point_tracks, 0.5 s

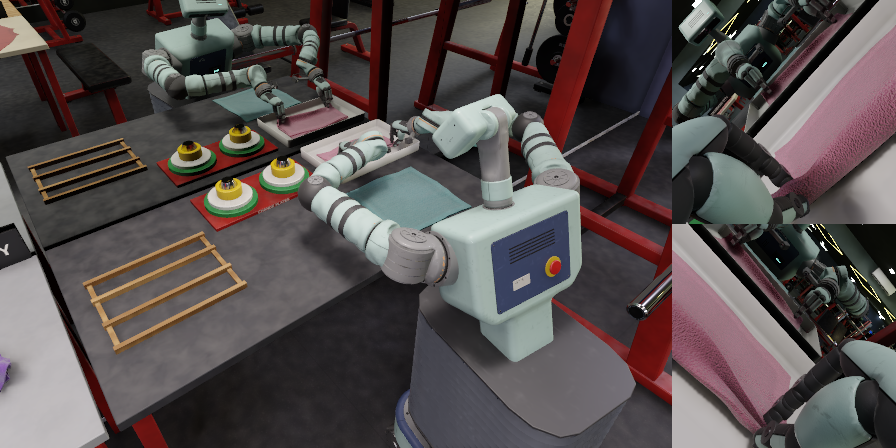R 203 -292 1648, -19 56 81, -58 -73 37, 0, tips 13 28 105, 14 42 105, 5 38 53. L 27 -204 1544, -19 56 80, 58 73 -37, 0, tips 13 -34 102, 14 -48 104, 5 -37 53. Base. Camera 840, -1 -78 -63
0: (402.7, 115.6, 1.551)
1: (394.0, 142.7, 1.644)
2: (390.5, 138.9, 1.651)
3: (0.013, 0.028, 0.105)
4: (0.014, 0.042, 0.105)
5: (0.005, 0.038, 0.053)
10: (351.2, 135.7, 1.448)
11: (344.9, 163.6, 1.540)
12: (341.4, 159.5, 1.548)
13: (0.013, -0.034, 0.102)
14: (0.014, -0.048, 0.104)
15: (0.005, -0.037, 0.053)
base: (0.000, 0.000, 0.000)

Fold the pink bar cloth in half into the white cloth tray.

0: (402.9, 115.8, 1.550)
1: (394.4, 143.2, 1.643)
2: (390.9, 139.5, 1.650)
3: (0.018, 0.066, 0.084)
4: (0.021, 0.011, 0.083)
10: (351.4, 135.8, 1.446)
11: (345.2, 163.8, 1.539)
12: (341.7, 159.7, 1.546)
13: (0.017, -0.062, 0.086)
14: (0.020, -0.019, 0.086)
15: (0.005, -0.038, 0.053)
